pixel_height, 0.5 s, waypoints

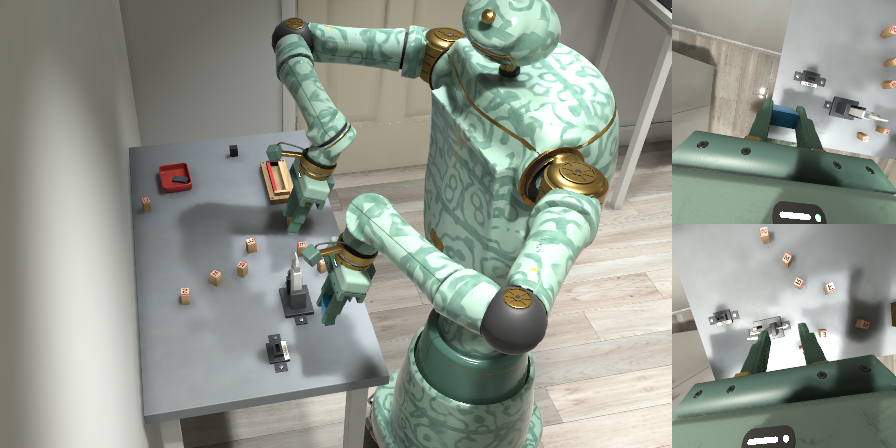R -53 1026 1195, -35 93 -8, -22 1 98, 40. L 17 1015 945, -32 94 -7, -23 0 97, 31. Base. Camera 1205, 2 65 76, 100 -3 0

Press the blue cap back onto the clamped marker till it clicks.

R268181186500501500500 L305260190501500500471 B500500500
